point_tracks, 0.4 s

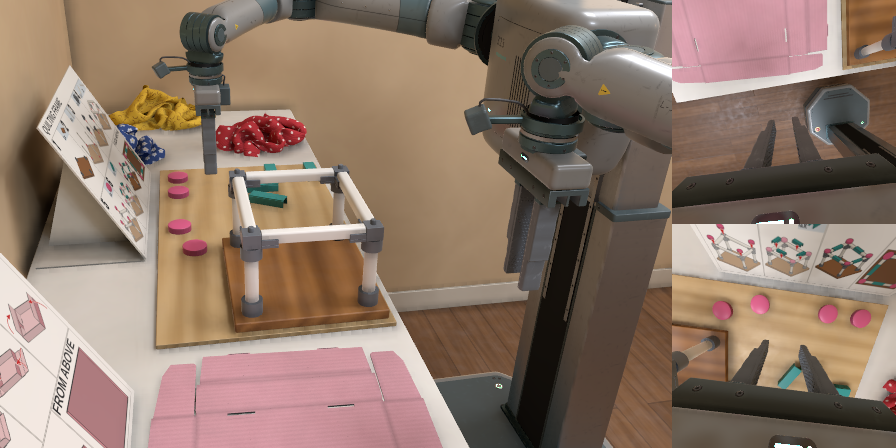R -257 -126 1381, -3 89 45, -20 -44 87, 56. L 230 59 838, -4 89 45, -20 -45 87, 31. Base. Camera 640, 4 -89 -45
0: (206.1, 103.9, 1.328)
1: (209.9, 168.1, 1.348)
2: (208.3, 154.6, 1.414)
10: (538.3, 181.2, 0.784)
11: (512.2, 260.3, 0.860)
12: (530.4, 281.2, 0.816)
base: (0.000, 0.000, 0.000)

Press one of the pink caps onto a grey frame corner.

0: (178.2, 118.4, 1.413)
1: (181.6, 178.6, 1.434)
2: (181.5, 165.3, 1.500)
10: (537.9, 181.2, 0.784)
11: (511.9, 260.4, 0.860)
12: (530.1, 281.3, 0.816)
